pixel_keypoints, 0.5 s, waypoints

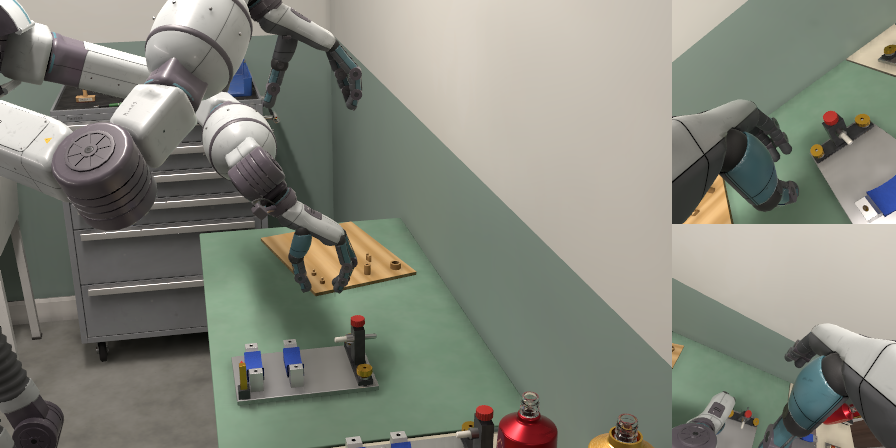R -45 -220 1549, 1 93 37, 100 -2 3, 119, tips 21 -14 152, 30 130 154, 6 130 155. L -27 114 1746, 2 93 37, -99 6 -8, 41, tips 21 -27 153, 34 -89 154, 9 -88 154. Camera 892, -2 -93 -37

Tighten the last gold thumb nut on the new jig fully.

R472208500434312500513310500 L449456518438541517464538519t500500500i500500500m500500500
